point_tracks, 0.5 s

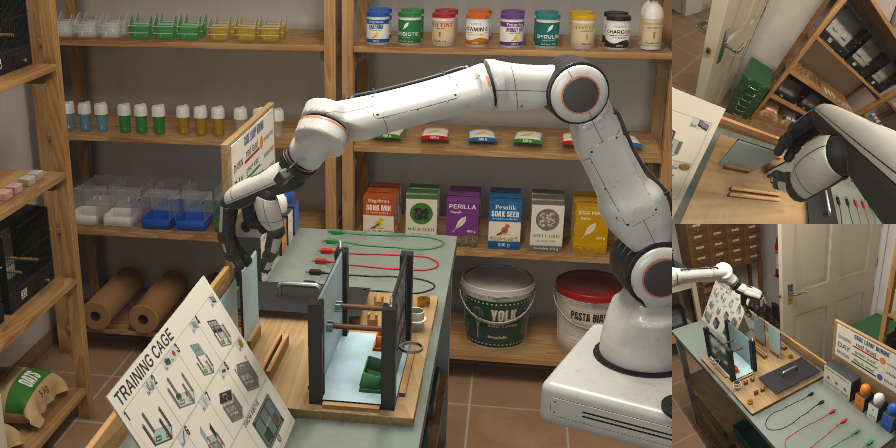R -146 65 1791, 0 93 37, -88 -17 44, 25, tips 21 44 176, 34 89 178, 9 90 178, -14 57 94, -30 56 84. Base. Camera 889, -1 -95 -32
0: (250.4, 196.1, 1.747)
1: (263.2, 262.0, 1.781)
2: (241.8, 257.2, 1.801)
3: (0.021, 0.044, 0.176)
4: (0.034, 0.089, 0.178)
5: (0.009, 0.090, 0.178)
6: (-0.014, 0.057, 0.094)
7: (-0.030, 0.056, 0.084)
base: (0.000, 0.000, 0.000)

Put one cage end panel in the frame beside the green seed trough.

0: (225.2, 209.6, 1.744)
1: (236.8, 275.3, 1.780)
2: (212.3, 272.6, 1.787)
4: (0.034, 0.089, 0.177)
6: (-0.014, 0.057, 0.093)
